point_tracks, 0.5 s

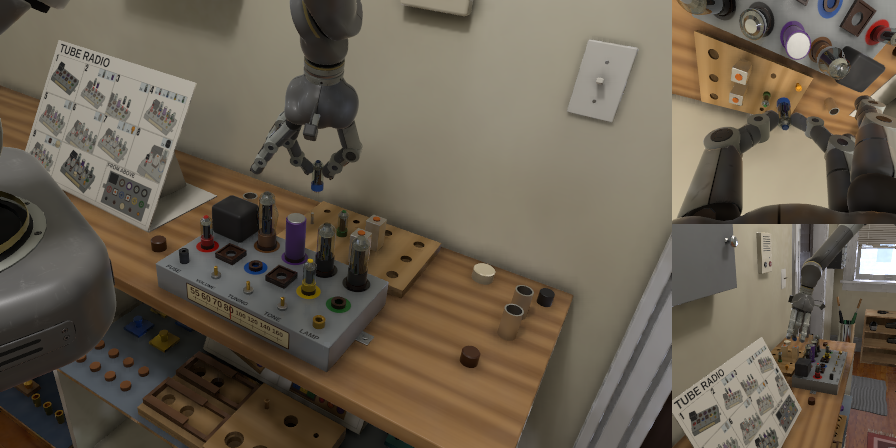R -29 -100 953, -6 68 73, -97 -20 11, 14, tips 0 -19 176, 30 100 175, 0 18 178, -30 99 175. Base. Camera 610, 7 -85 -52
0: (321.0, 105.4, 0.865)
1: (327.5, 166.1, 0.951)
2: (308.3, 162.3, 0.954)
3: (0.000, -0.019, 0.176)
4: (0.030, 0.100, 0.175)
5: (0.000, 0.018, 0.178)
6: (-0.030, 0.099, 0.175)
base: (0.000, 0.000, 0.000)

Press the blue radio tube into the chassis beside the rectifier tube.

0: (277.6, 117.2, 0.788)
1: (280.3, 181.2, 0.874)
2: (267.1, 179.6, 0.873)
3: (0.000, -0.002, 0.169)
4: (0.030, 0.096, 0.175)
5: (0.000, -0.008, 0.166)
